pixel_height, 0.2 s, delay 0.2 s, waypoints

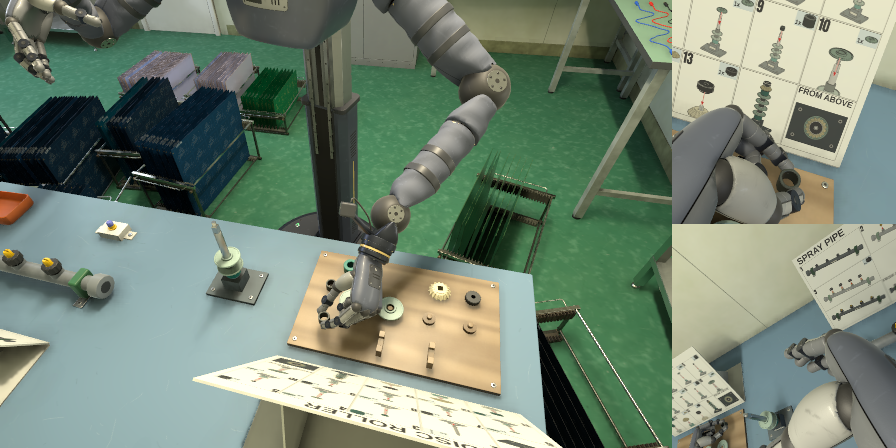R -449 241 649, 78 44 -45, -60 33 -73, 96, tips 15 -12 123, 21 106 124, 4 106 125, -13 107 122, -28 104 102. L -46 631 363, -72 66 -19, -25 0 97, 8, tips 15 -28 124, 16 -58 126, 7 -44 65, -10 -41 58, -21 -41 53. Base. Camera 676, -3 73 69, 100 4 0

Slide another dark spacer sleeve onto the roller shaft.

R066043436 L313301085500500500492t502482495i503517494m500500498r500500499l500499498 B499500500
